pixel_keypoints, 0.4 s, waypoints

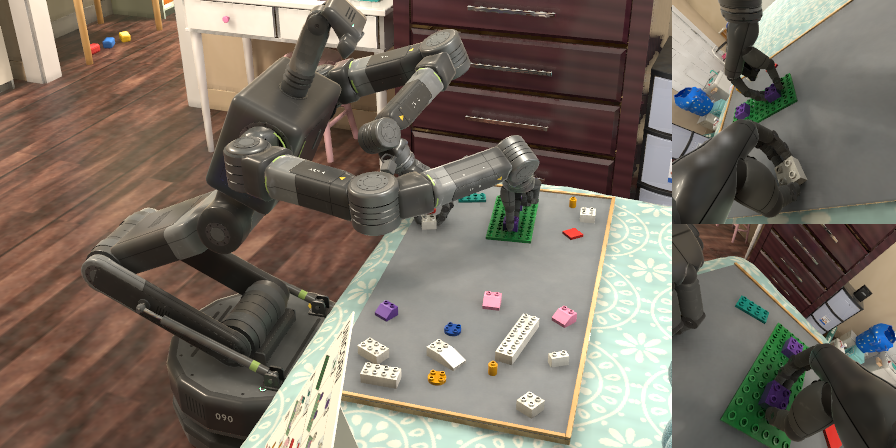R 382 -10 1936, 8 87 49, 28 -49 83, 26, tips 18 24 124, 24 65 125, 10 64 125, -10 43 56, -22 42 51. L 206 -13 1974, 6 87 49, -100 2 7, 25, tips 15 -25 124, 23 -66 125, 5 -65 125, -10 -42 56, -22 -42 51. Base. Camera 1000, -5 -87 -49

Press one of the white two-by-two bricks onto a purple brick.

R675412496673495495675478497t500497500i500504500m501503500r500500500l500500500 L591417500584490500599490500t504461483i498521492m500520491r500500500l501501500 B500500500
